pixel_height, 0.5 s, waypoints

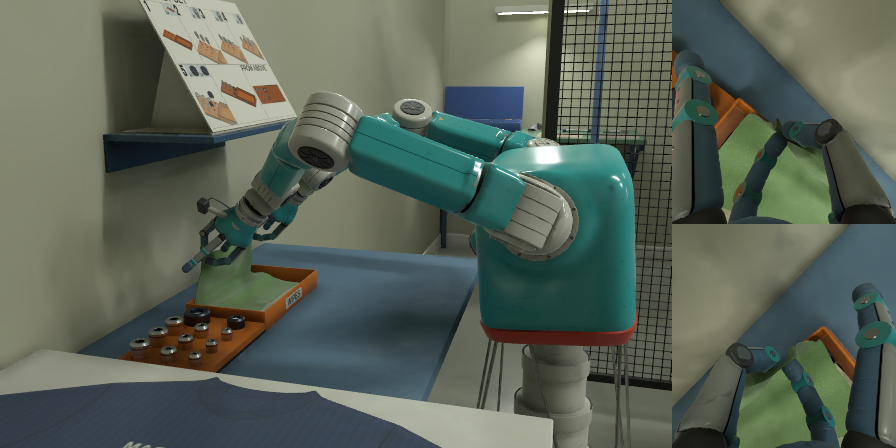R -190 364 1538, -68 70 22, 67 71 -22, 0, tips 0 -6 121, 75 0 122, 0 6 120, -75 0 122. L -258 363 1332, -67 71 22, -67 -71 22, 0, tips 0 7 121, 83 0 119, 0 -5 120, -76 0 122. Base. Camera 488, 0 22 98, 100 1 0

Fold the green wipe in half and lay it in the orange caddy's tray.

R256236115499501496500t500509495i500500500m500488492r500500500 L211261115499500496501t500491495i501500498m500512493r500500500 B500500500
